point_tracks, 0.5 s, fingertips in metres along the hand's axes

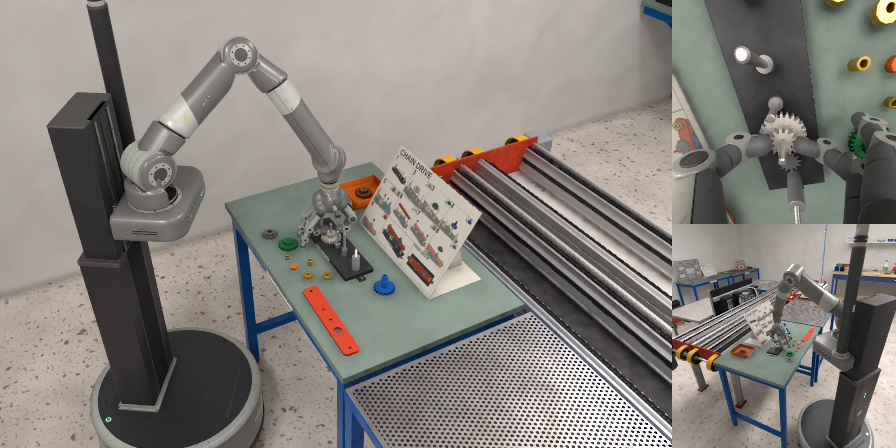R -17 28 2142, 1 80 60, -98 14 -17, 26, tips 0 -27 158, 30 94 176, 0 22 161, -30 95 176. Base. Camera 1352, 0 -80 -60
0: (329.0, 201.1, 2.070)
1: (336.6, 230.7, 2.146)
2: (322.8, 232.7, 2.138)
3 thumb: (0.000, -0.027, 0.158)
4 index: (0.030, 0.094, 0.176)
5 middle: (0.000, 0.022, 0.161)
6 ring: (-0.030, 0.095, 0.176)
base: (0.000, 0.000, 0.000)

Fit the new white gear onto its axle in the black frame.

0: (329.1, 201.2, 2.070)
1: (338.0, 230.5, 2.147)
2: (321.6, 233.0, 2.138)
3 thumb: (0.000, -0.031, 0.158)
4 index: (0.030, 0.098, 0.174)
5 middle: (0.000, 0.028, 0.161)
6 ring: (-0.030, 0.098, 0.175)
